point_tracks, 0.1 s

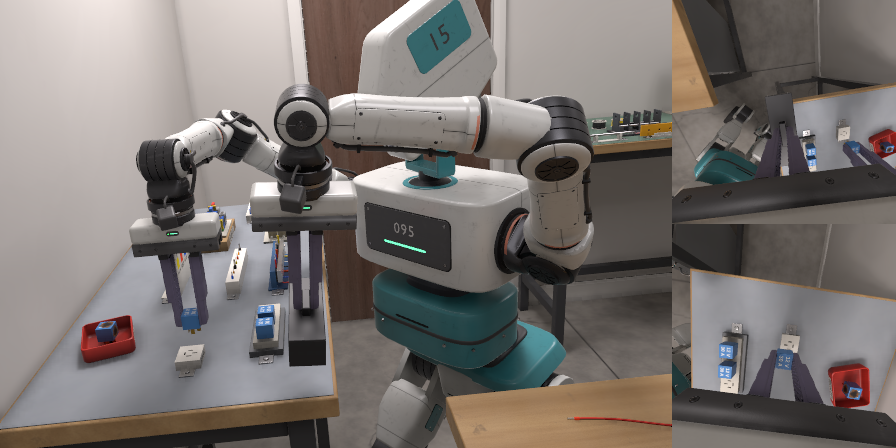R -234 149 952, 8 94 33, -100 9 -2, 27. L -41 100 803, -1 87 49, -100 2 -6, 11. Base. Camera 1415, -8 -94 -33
0: (178.3, 246.3, 0.912)
1: (204.9, 313.7, 0.953)
2: (176.2, 316.4, 0.951)
10: (303.4, 219.8, 0.744)
11: (293.7, 296.7, 0.802)
12: (316.2, 296.0, 0.804)
base: (0.000, 0.000, 0.000)

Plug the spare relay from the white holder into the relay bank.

0: (203.3, 228.8, 0.939)
1: (220.6, 295.7, 0.979)
2: (208.2, 296.9, 0.978)
10: (303.6, 219.5, 0.744)
11: (297.8, 296.3, 0.803)
12: (312.4, 295.9, 0.804)
